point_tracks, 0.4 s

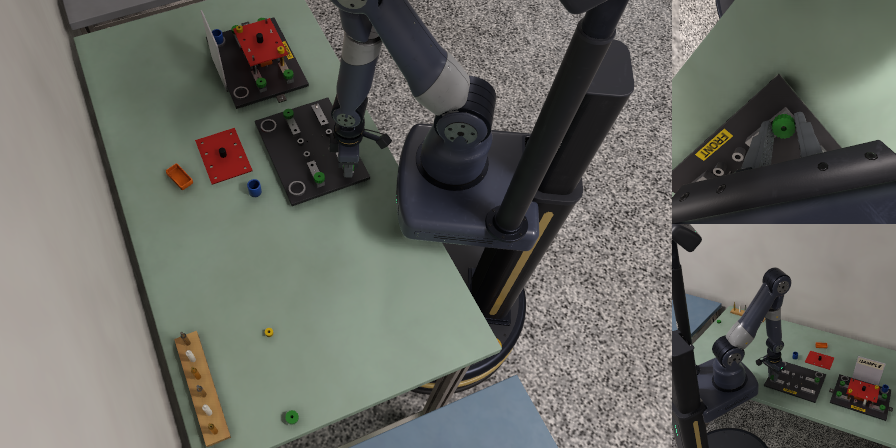R 30 -142 1546, 0 49 87, -3 87 -49, 29. Base. Camera 2134, -1 -50 -87
0: (348.0, 135.4, 1.442)
1: (347.5, 157.4, 1.558)
2: (347.2, 173.7, 1.534)
base: (0.000, 0.000, 0.000)

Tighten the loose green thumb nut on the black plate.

0: (348.1, 135.6, 1.442)
1: (346.3, 155.7, 1.561)
2: (348.7, 175.7, 1.531)
